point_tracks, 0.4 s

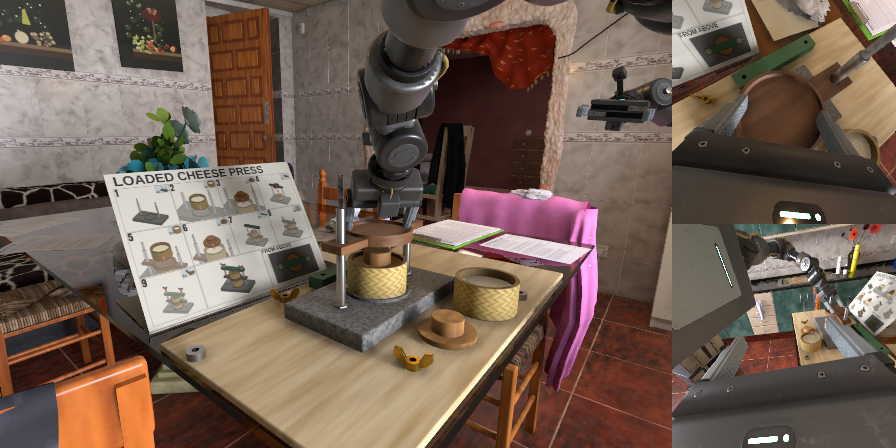R 602 -241 852, -65 28 -71, -76 -24 61, 110. L 78 -4 722, -4 57 82, 100 -2 6, 96. Base. Camera 337, -1 -97 -23
0: (618.4, 109.0, 0.937)
1: (648.0, 114.9, 0.813)
2: (577.1, 110.9, 0.891)
10: (386.8, 177.9, 0.623)
11: (408.2, 220.4, 0.725)
12: (345.9, 221.7, 0.718)
base: (0.000, 0.000, 0.000)

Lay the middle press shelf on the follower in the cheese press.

0: (618.4, 109.0, 0.937)
1: (648.0, 114.9, 0.812)
2: (577.1, 110.9, 0.891)
10: (387.0, 192.0, 0.628)
11: (410.2, 232.1, 0.730)
12: (344.2, 233.6, 0.722)
